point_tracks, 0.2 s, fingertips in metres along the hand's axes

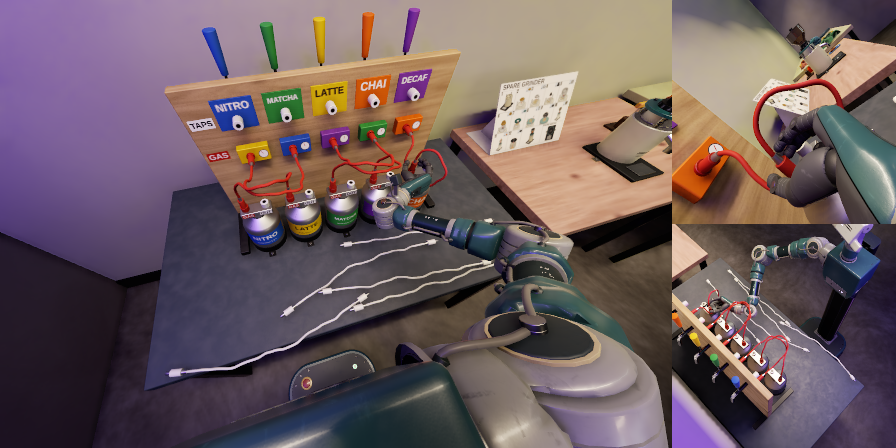R 255 -197 727, 5 -80 60, 99 -1 -11, 26, tips 14 25 124, 23 66 125, 7 66 125, -10 40 67, -21 38 62. Base. Head -16 56. Camera 719, 0 -56 -83
0: (419.8, 188.3, 0.655)
1: (406.2, 162.4, 0.729)
2: (420.8, 161.8, 0.724)
3 thumb: (0.014, 0.025, 0.124)
4 index: (0.023, 0.066, 0.125)
5 middle: (0.007, 0.066, 0.125)
6 ring: (-0.010, 0.040, 0.067)
7 little: (-0.021, 0.038, 0.062)
base: (0.000, 0.000, 0.000)
head: (-0.283, 0.978)

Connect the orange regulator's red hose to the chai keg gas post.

0: (419.6, 189.3, 0.656)
1: (405.4, 163.4, 0.730)
2: (421.2, 162.9, 0.725)
3 thumb: (0.010, 0.021, 0.125)
6 ring: (-0.010, 0.040, 0.066)
7 little: (-0.021, 0.039, 0.062)
